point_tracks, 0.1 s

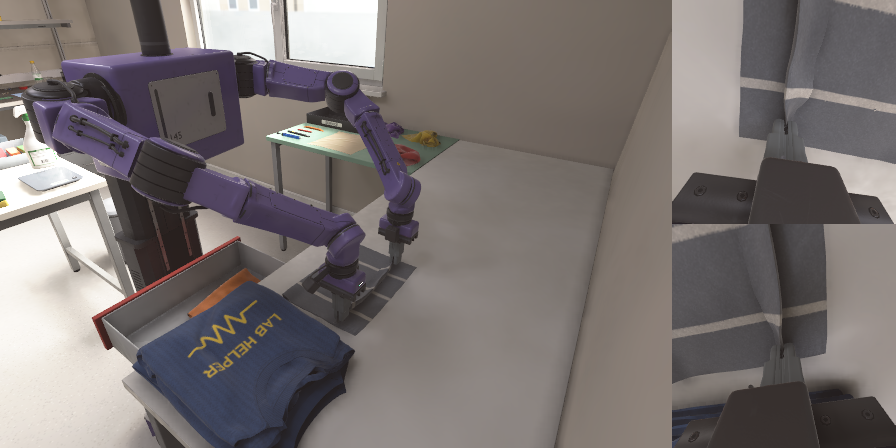R 12 203 857, 0 86 51, 81 29 -50, 3. L 166 95 1042, 0 87 50, -81 -29 50, 2. Base. Camera 1416, 0 -86 -50
0: (340.7, 269.8, 0.795)
1: (336.4, 309.6, 0.862)
2: (344.5, 313.7, 0.851)
10: (398.2, 219.5, 0.982)
11: (390.9, 255.7, 1.047)
12: (398.1, 258.4, 1.036)
base: (0.000, 0.000, 0.000)

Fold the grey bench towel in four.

0: (340.7, 269.9, 0.795)
1: (336.8, 309.9, 0.862)
2: (344.1, 313.5, 0.851)
10: (398.3, 219.5, 0.982)
11: (391.2, 255.7, 1.047)
12: (397.9, 258.3, 1.037)
